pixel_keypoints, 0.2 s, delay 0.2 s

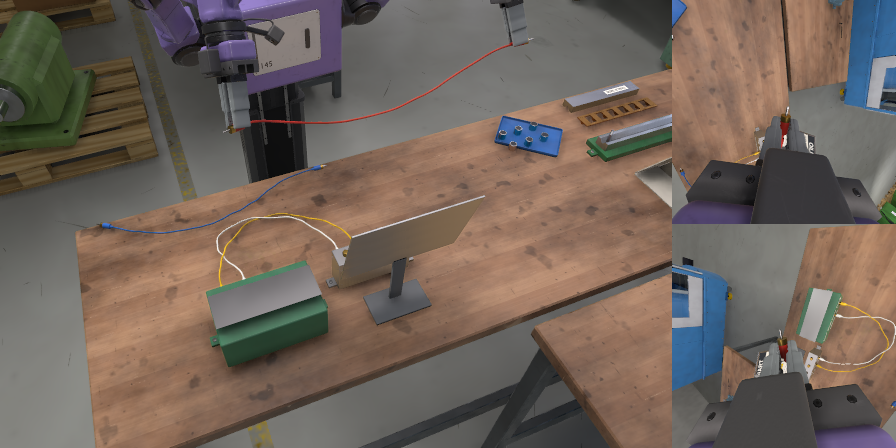R -163 -172 889, 10 96 26, -66 -13 74, 12. L 357 -365 1049, 31 88 36, 4 36 -93, 12. Base. Camera 1069, -1 -65 -76

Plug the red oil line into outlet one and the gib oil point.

R392234500406348505399347495 L668135500682224505678223495 B501500410
